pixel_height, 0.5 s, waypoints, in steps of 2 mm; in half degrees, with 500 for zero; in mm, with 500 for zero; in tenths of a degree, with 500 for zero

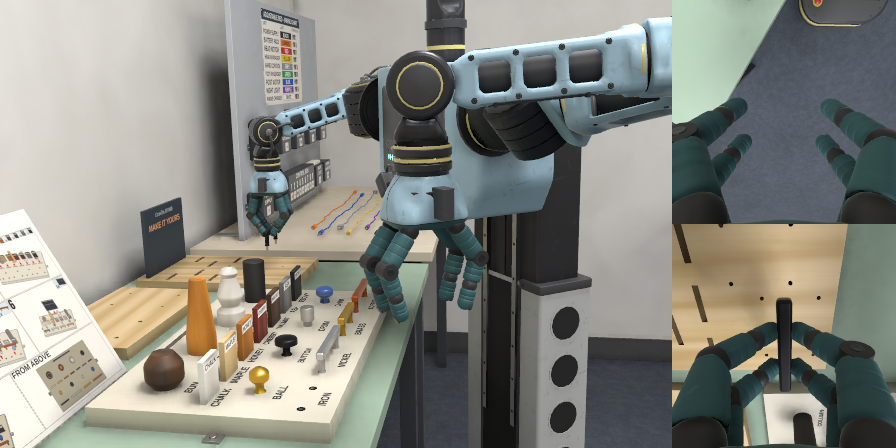R -160 315 1569, 0 100 1, 98 0 -21, 5, tips 19 -10 130, 19 11 131, -19 11 131, -19 -10 131. L 85 224 714, 0 100 0, 92 0 40, 60, tips 18 38 131, 19 -38 131, -19 -38 131, -19 38 131. Base. Camera 1238, -1 19 98, 100 4 0

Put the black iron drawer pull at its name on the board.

R248226485499499499495t500523487i500465475m500465475r500535475 L423298507500500500500t500500500i500499500m500500500r500500500 B500500500
